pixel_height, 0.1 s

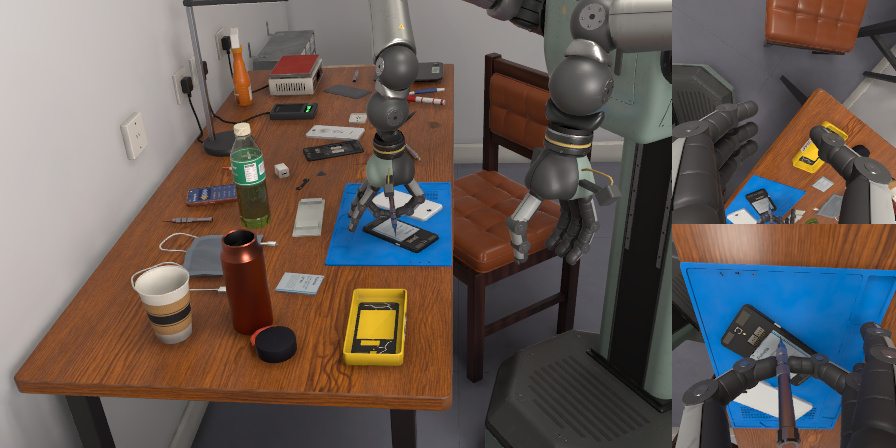R 56 703 1250, 0 100 10, -100 0 2, 5, tips 0 -13 129, 23 81 144, 0 10 131, -23 81 144. L 245 554 861, -16 98 -8, -90 -18 -40, 52, tips 0 36 145, 23 -34 146, 0 -34 146, -23 -34 146. Base. Camera 770, -4 49 87, 100 8 0

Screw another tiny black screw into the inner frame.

R392216066499497501495t500522483i500501500m500467467r500501500 L542248216500500500499t500500500i500500500m500500500r500500500 B500500500
